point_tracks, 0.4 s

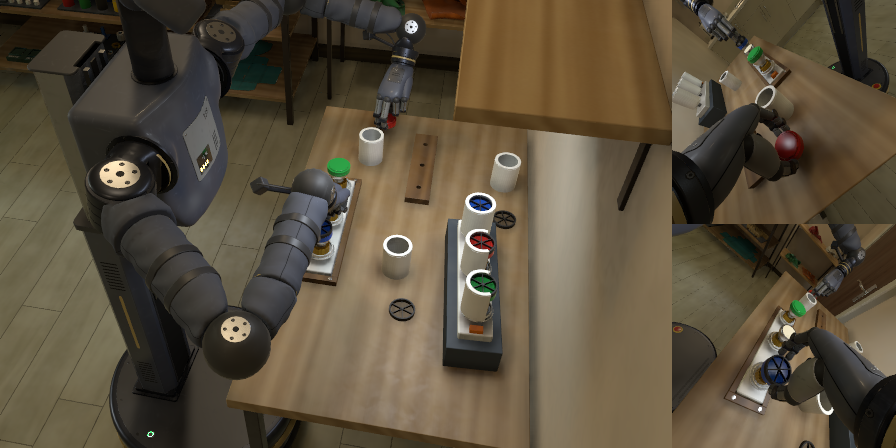R -32 1 1348, 0 69 72, 20 -71 68, 49, tips 15 15 125, 24 79 125, 7 79 125, -10 42 56, -22 42 51. L 126 -267 1702, 0 71 70, 38 -65 66, 45, tips 15 -17 124, 24 -77 125, 6 -77 125, -9 -40 58, -21 -40 53. Base. Camera 1075, 0 -70 -71
0: (317.9, 179.2, 1.261)
1: (315.3, 236.2, 1.325)
2: (322.8, 211.5, 1.372)
3: (0.015, 0.015, 0.125)
4: (0.024, 0.079, 0.125)
5: (0.007, 0.079, 0.125)
6: (-0.010, 0.042, 0.056)
7: (-0.022, 0.042, 0.051)
10: (388.1, 75.4, 1.618)
11: (389.6, 109.9, 1.724)
12: (381.0, 124.0, 1.681)
13: (0.015, -0.017, 0.124)
14: (0.024, -0.077, 0.125)
15: (0.006, -0.077, 0.125)
16: (-0.009, -0.040, 0.058)
17: (-0.021, -0.040, 0.053)
base: (0.000, 0.000, 0.000)

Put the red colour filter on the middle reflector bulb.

0: (322.1, 173.9, 1.244)
1: (317.7, 233.9, 1.304)
2: (328.4, 205.3, 1.358)
3: (0.015, 0.010, 0.125)
4: (0.024, 0.084, 0.125)
5: (0.007, 0.084, 0.125)
6: (-0.010, 0.041, 0.062)
7: (-0.021, 0.040, 0.056)
10: (380.3, 70.8, 1.537)
11: (381.3, 108.9, 1.638)
12: (373.5, 120.1, 1.605)
13: (0.016, -0.030, 0.122)
14: (0.023, -0.069, 0.124)
15: (0.006, -0.070, 0.123)
16: (-0.010, -0.042, 0.057)
17: (-0.021, -0.041, 0.052)
